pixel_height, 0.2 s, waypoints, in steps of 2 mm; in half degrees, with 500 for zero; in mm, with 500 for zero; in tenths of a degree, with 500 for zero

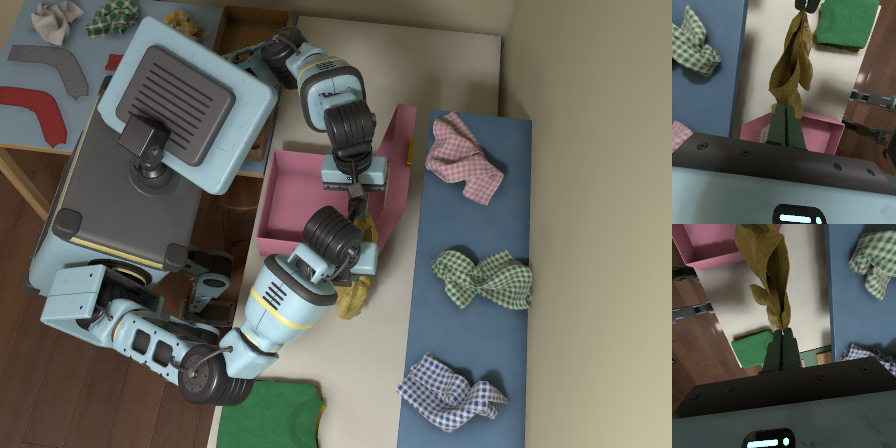R 19 1183 478, 15 98 9, 98 -14 -13, 2. L 35 1185 607, 10 95 -30, -98 15 14, 2. Base. Camera 2399, -1 90 44, 100 1 0

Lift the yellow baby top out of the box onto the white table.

R370293592500500501499 L377229591498500500499 B500500500
